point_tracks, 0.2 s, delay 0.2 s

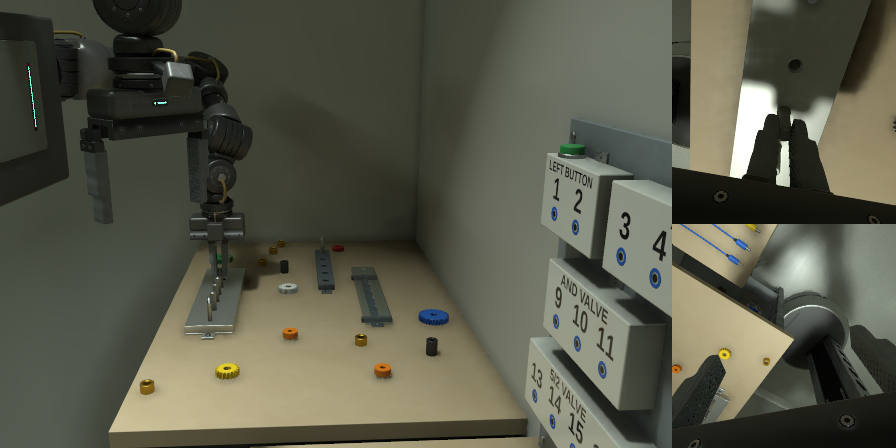R -198 -25 689, -1 96 27, -64 20 -74, 110. L -249 98 1359, 0 96 27, 100 -1 5, 11. Base. Camera 517, 0 -96 -27
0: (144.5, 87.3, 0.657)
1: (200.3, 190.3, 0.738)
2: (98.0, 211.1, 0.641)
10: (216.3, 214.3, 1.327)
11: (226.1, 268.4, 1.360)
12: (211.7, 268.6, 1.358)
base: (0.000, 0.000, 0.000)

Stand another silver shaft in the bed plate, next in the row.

0: (144.4, 87.2, 0.657)
1: (200.2, 190.2, 0.737)
2: (97.9, 211.0, 0.641)
10: (216.2, 217.2, 1.329)
11: (223.6, 271.1, 1.361)
12: (214.2, 271.3, 1.360)
